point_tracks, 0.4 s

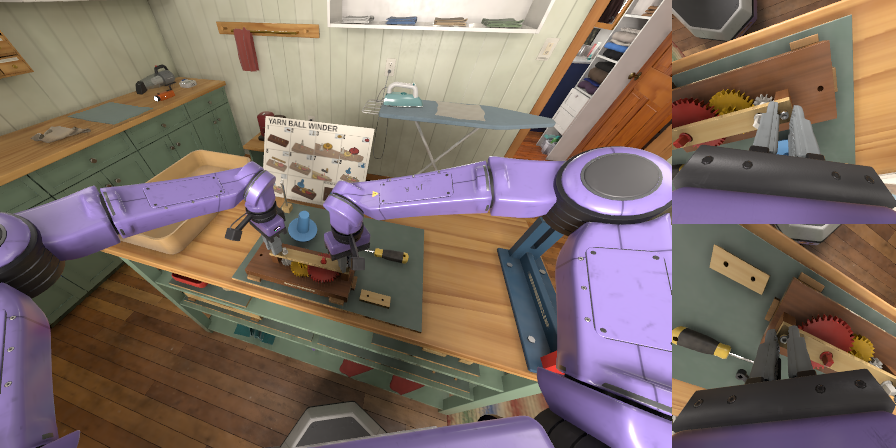R 28 105 583, 3 69 72, -93 29 -24, 15. L -172 63 623, 1 71 71, -73 -48 49, 17. Base. Head -6 46. Camera 592, 0 -70 -72
0: (346.2, 233.1, 0.496)
1: (351.7, 261.2, 0.587)
2: (339.6, 265.7, 0.578)
10: (263.1, 214.1, 0.538)
11: (269.2, 242.2, 0.632)
12: (277.2, 249.4, 0.614)
base: (0.000, 0.000, 0.000)
head: (-0.108, 0.800)

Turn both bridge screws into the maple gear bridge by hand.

0: (345.7, 233.0, 0.496)
1: (349.2, 262.1, 0.585)
2: (342.0, 264.7, 0.581)
10: (263.1, 214.1, 0.538)
11: (271.0, 243.8, 0.628)
12: (275.3, 247.8, 0.618)
